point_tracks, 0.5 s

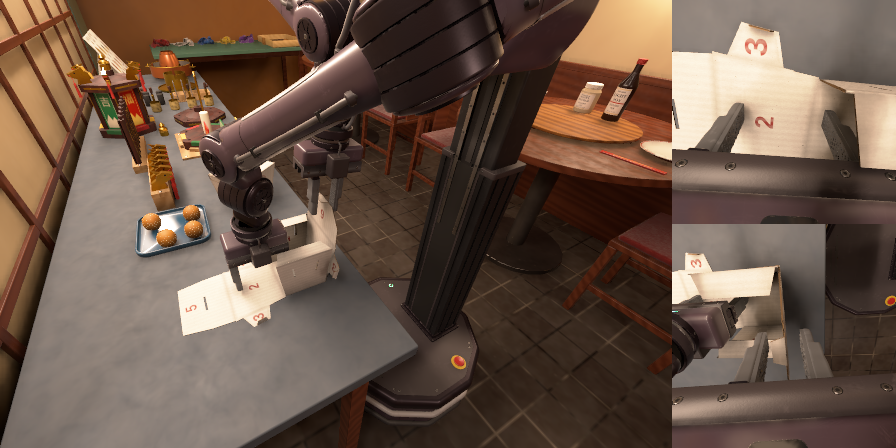R -24 -35 570, -11 82 55, 88 -17 44, 32. L -152 106 615, -5 75 66, 89 -27 38, 80. Base. Camera 1237, 2 -79 -61
0: (328.9, 142.7, 0.504)
1: (309.7, 206.5, 0.559)
2: (334.4, 202.5, 0.582)
10: (252.7, 232.0, 0.535)
11: (283.7, 266.9, 0.633)
12: (235.5, 283.5, 0.596)
base: (0.000, 0.000, 0.000)

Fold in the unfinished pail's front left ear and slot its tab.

0: (318.4, 161.8, 0.561)
1: (306.9, 221.9, 0.603)
2: (326.1, 218.6, 0.623)
10: (253.3, 234.4, 0.539)
11: (284.1, 268.6, 0.637)
12: (236.2, 285.4, 0.599)
